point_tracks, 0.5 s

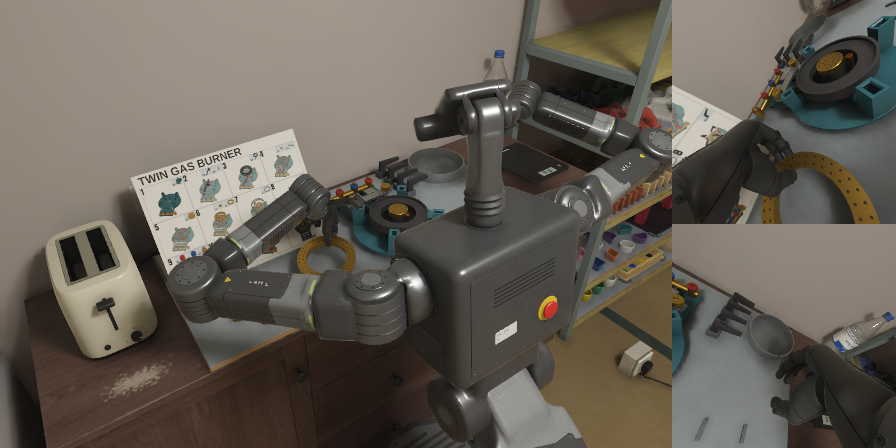R 409 -191 1391, 5 81 59, -28 -55 78, 26, tips 15 26 124, 24 66 126, 7 67 125, -10 40 66, -21 40 59. L -17 35 1269, 5 81 59, -14 59 -80, 14, tips 16 -30 125, 24 -59 125, 6 -59 124, -10 -42 56, -22 -42 51. Base. Camera 847, -5 -81 -59
0: (489.0, 112.8, 1.321)
1: (487.7, 157.3, 1.373)
2: (479.1, 149.9, 1.409)
3: (0.015, 0.026, 0.124)
4: (0.024, 0.066, 0.126)
5: (0.007, 0.067, 0.125)
6: (-0.010, 0.040, 0.066)
7: (-0.021, 0.040, 0.059)
10: (325.1, 196.9, 1.199)
11: (327.2, 241.1, 1.255)
12: (329.2, 232.8, 1.283)
13: (0.016, -0.030, 0.125)
14: (0.024, -0.059, 0.125)
15: (0.006, -0.059, 0.124)
16: (-0.010, -0.042, 0.056)
17: (-0.022, -0.042, 0.051)
base: (0.000, 0.000, 0.000)

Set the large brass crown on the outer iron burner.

0: (466.9, 104.3, 1.423)
1: (464.9, 145.6, 1.478)
2: (460.7, 139.8, 1.508)
3: (0.015, 0.030, 0.124)
4: (0.023, 0.063, 0.126)
5: (0.006, 0.063, 0.125)
6: (-0.010, 0.039, 0.066)
7: (-0.022, 0.040, 0.058)
10: (347.8, 160.4, 1.211)
11: (350.3, 205.0, 1.270)
12: (349.1, 200.8, 1.287)
13: (0.019, -0.064, 0.109)
14: (0.022, -0.046, 0.120)
15: (0.005, -0.047, 0.119)
17: (-0.021, -0.042, 0.051)
